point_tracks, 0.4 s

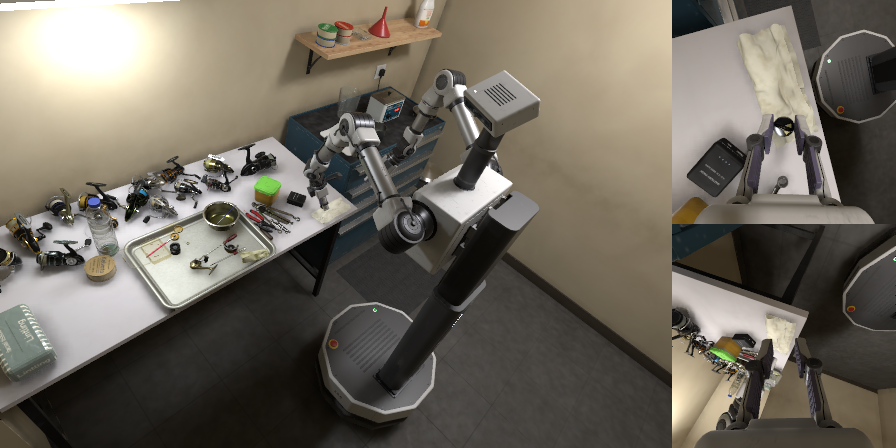R 154 -191 1766, -68 64 36, 68 73 -3, 28. L -52 -84 1685, 15 58 80, 44 69 -58, 27. Camera 1940, 21 -69 -70
0: (388.9, 161.6, 1.724)
1: (365.8, 176.4, 1.767)
2: (373.1, 184.3, 1.765)
10: (317.7, 184.9, 1.589)
11: (325.3, 207.0, 1.672)
12: (320.6, 199.8, 1.699)

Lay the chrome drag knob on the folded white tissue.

0: (388.9, 161.7, 1.723)
1: (365.8, 176.4, 1.767)
2: (373.1, 184.3, 1.765)
10: (319.3, 185.6, 1.600)
11: (326.4, 206.6, 1.685)
12: (322.8, 200.9, 1.707)
